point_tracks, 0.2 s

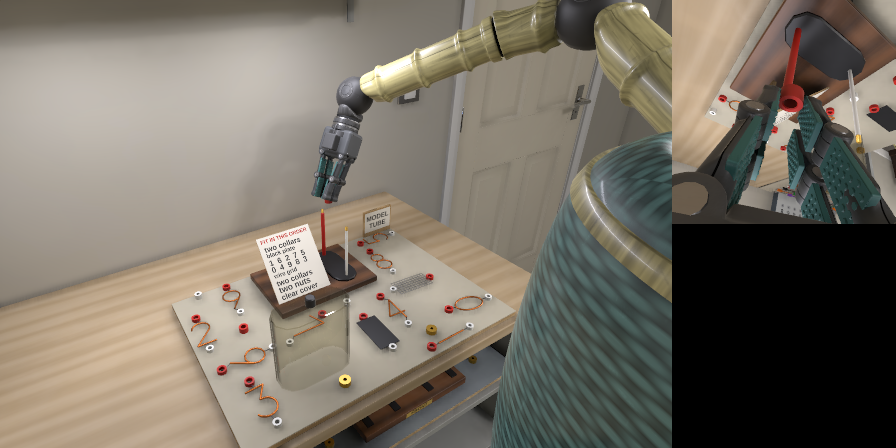R -23 -76 1048, -29 95 8, 79 29 -54, 19. Base. Camera 648, -2 -87 -49
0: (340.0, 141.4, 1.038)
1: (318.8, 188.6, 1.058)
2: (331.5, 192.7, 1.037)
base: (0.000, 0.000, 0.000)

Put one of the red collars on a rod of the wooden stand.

0: (335.3, 144.9, 1.030)
1: (314.8, 192.7, 1.049)
2: (326.1, 196.4, 1.031)
